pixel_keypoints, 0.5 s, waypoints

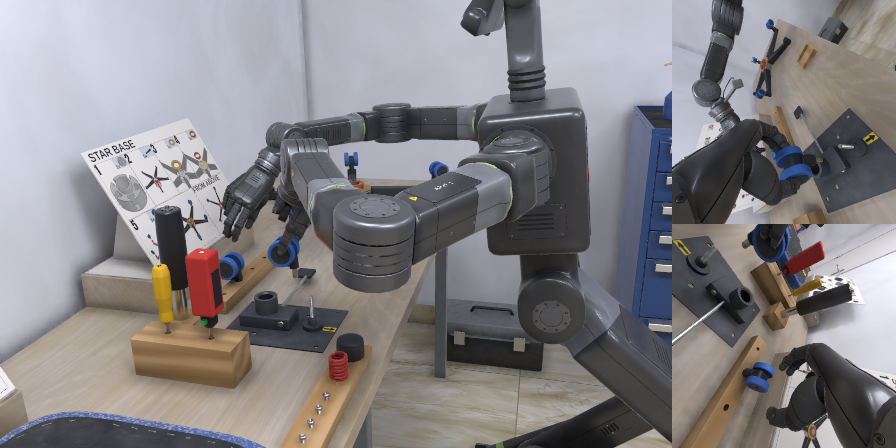R -209 11 1399, -37 81 46, -39 32 -87, 56, tips 15 11 124, 24 82 125, 7 82 125, -10 40 66, -21 39 60. L -90 34 1186, -39 83 39, -22 32 -92, 41, tips 15 -18 124, 24 -74 125, 6 -74 125, -10 -43 56, -22 -41 51. Base. Camera 591, -4 -95 -32

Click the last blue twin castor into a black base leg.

R413459490403518491386538484t501500500i500500500m500500500r500500500l499500500 L475444500447532506455518495t503462487i498519495m499519494r500500500l500500500 B500500500
